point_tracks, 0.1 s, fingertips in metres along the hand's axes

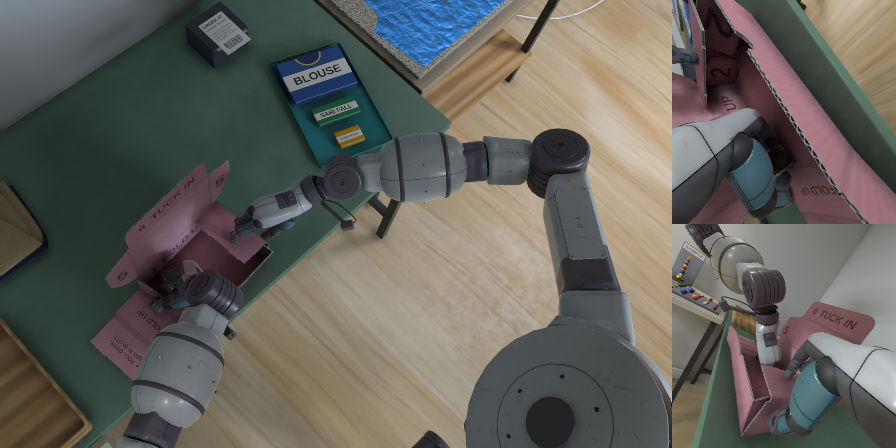R -189 27 1525, -55 47 69, -77 5 -64, 39, tips 21 15 153, 21 96 155, 8 54 93. L -396 156 1519, -85 33 41, -14 61 -78, 1, tips 23 -36 136, 29 -59 131, 9 -56 79. Base. Camera 1509, 11 -39 -91
0: (276.0, 209.1, 1.442)
1: (260.9, 234.5, 1.544)
2: (238.2, 236.1, 1.507)
3 thumb: (0.021, 0.015, 0.153)
4 index: (0.021, 0.096, 0.155)
5 middle: (0.008, 0.054, 0.093)
10: (197.6, 277.7, 1.470)
11: (154.1, 297.1, 1.511)
12: (157.4, 290.4, 1.527)
13 thumb: (0.023, -0.036, 0.136)
14 index: (0.029, -0.059, 0.131)
15 middle: (0.009, -0.056, 0.079)
base: (0.000, 0.000, 0.000)

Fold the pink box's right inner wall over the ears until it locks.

0: (277.3, 213.0, 1.441)
1: (263.8, 237.2, 1.546)
2: (241.0, 237.7, 1.512)
3 thumb: (0.022, 0.014, 0.153)
4 index: (0.023, 0.090, 0.154)
5 middle: (0.009, 0.054, 0.092)
10: (198.8, 279.1, 1.485)
11: (155.1, 298.7, 1.523)
12: (158.1, 292.7, 1.539)
13 thumb: (0.025, -0.052, 0.129)
14 index: (0.029, -0.058, 0.131)
15 middle: (0.009, -0.056, 0.078)
